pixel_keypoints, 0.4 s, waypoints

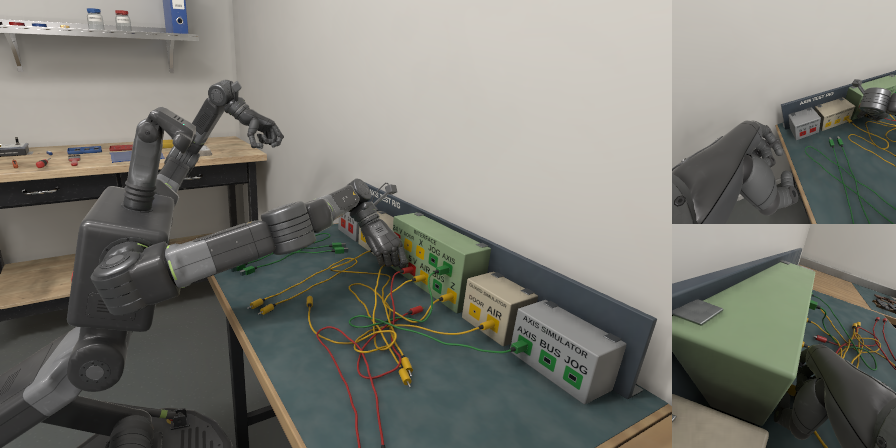R 164 112 1149, 31 83 47, 41 33 -85, 6, tips 15 32 105, 18 61 109, 6 45 63, -10 43 56, -22 42 51. L -214 -235 1348, 20 98 -9, -90 14 -42, 13, tips 17 -27 106, 17 -67 108, 6 -44 74, -10 -40 66, -21 -39 59. Base. Camera 531, 2 -94 -35

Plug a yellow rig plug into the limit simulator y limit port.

R533490467542544472548552466t502494501i500506499m500498511r500498508l500498506 L425333500427388501434387498t500500499i500500500m500500500r500500500l500500500 B500500500
